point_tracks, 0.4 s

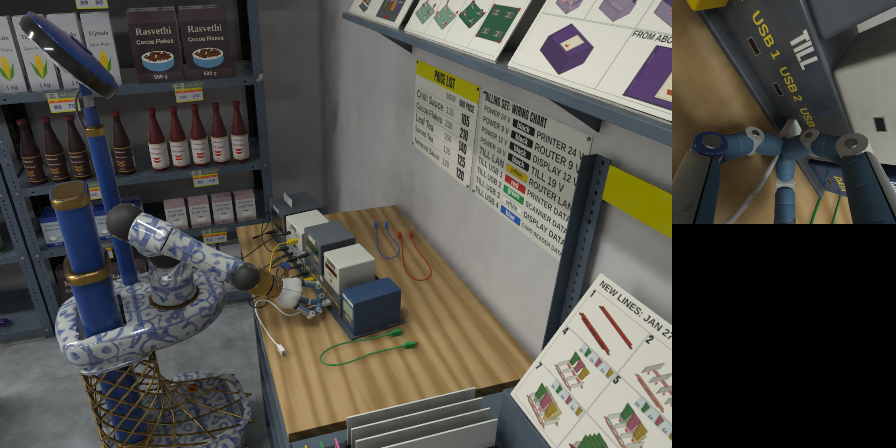R -45 228 1525, 77 36 53, 60 -12 -79, 1, tips 0 -9 134, 4 3 131, -9 6 134. Base. Camera 1790, -2 -89 -46
0: (285.0, 290.4, 1.461)
1: (317.3, 302.5, 1.533)
2: (321.4, 302.5, 1.516)
3: (0.000, -0.009, 0.134)
4: (0.004, 0.003, 0.131)
5: (-0.009, 0.006, 0.134)
base: (0.000, 0.000, 0.000)

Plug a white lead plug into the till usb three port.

0: (286.3, 289.2, 1.468)
1: (319.0, 302.2, 1.536)
2: (322.9, 301.8, 1.521)
3: (0.000, 0.000, 0.127)
4: (-0.004, -0.002, 0.125)
5: (0.003, -0.002, 0.124)
